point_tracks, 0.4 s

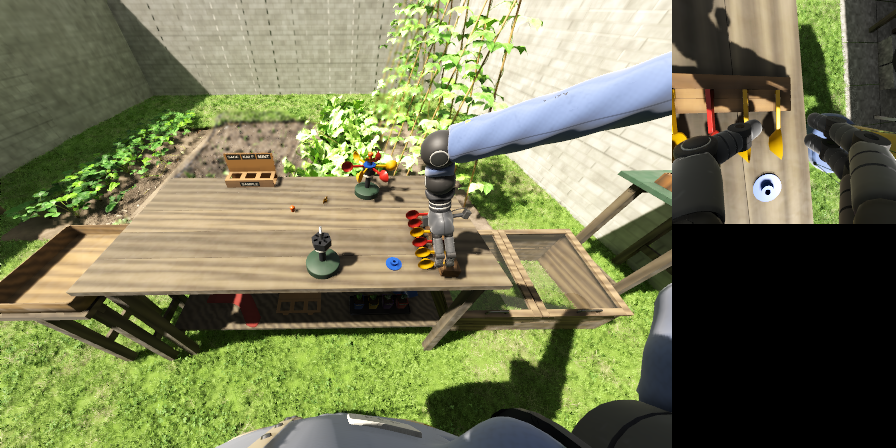R 347 99 747, 24 83 51, -13 55 -83, 58, tips 0 -41 177, 15 40 178, -15 39 178. Base. Camera 1509, 0 -72 -70
0: (438.9, 222.9, 0.686)
1: (436.1, 245.3, 0.780)
2: (441.9, 260.7, 0.715)
3: (0.000, -0.041, 0.177)
4: (0.015, 0.040, 0.178)
5: (-0.015, 0.039, 0.178)
base: (0.000, 0.000, 0.000)

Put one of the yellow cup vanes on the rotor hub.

0: (436.8, 229.3, 0.706)
1: (435.4, 253.4, 0.786)
2: (438.6, 262.3, 0.749)
3: (0.000, -0.026, 0.177)
4: (0.015, 0.025, 0.178)
5: (-0.015, 0.025, 0.178)
